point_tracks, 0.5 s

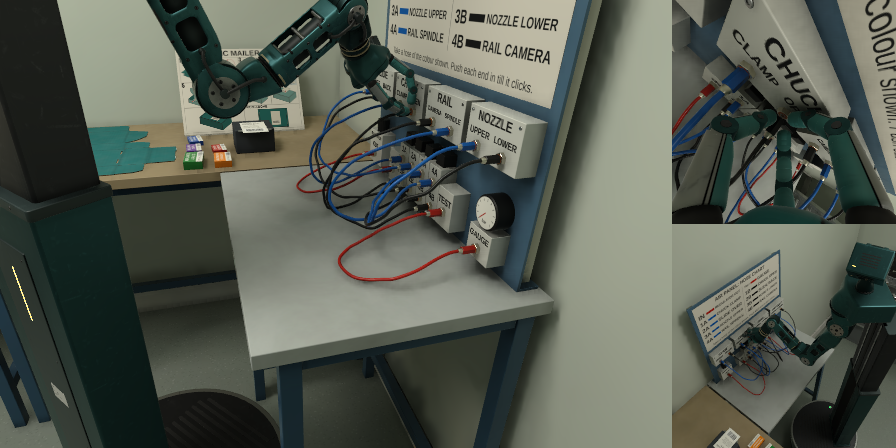R 146 -255 953, 71 58 40, 47 5 -88, 18, tips 0 -19 152, 12 7 151, -15 9 152. Base. Camera 444, 2 -89 -46
0: (365.4, 62.4, 0.904)
1: (398.4, 105.0, 0.969)
2: (408.9, 101.7, 0.936)
3: (0.000, -0.019, 0.152)
4: (0.012, 0.007, 0.151)
5: (-0.015, 0.009, 0.152)
base: (0.000, 0.000, 0.000)

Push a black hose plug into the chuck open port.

0: (354.6, 79.0, 0.909)
1: (395.2, 109.3, 0.977)
2: (407.2, 104.0, 0.934)
3: (0.000, -0.021, 0.153)
4: (0.019, 0.011, 0.152)
5: (-0.018, 0.011, 0.152)
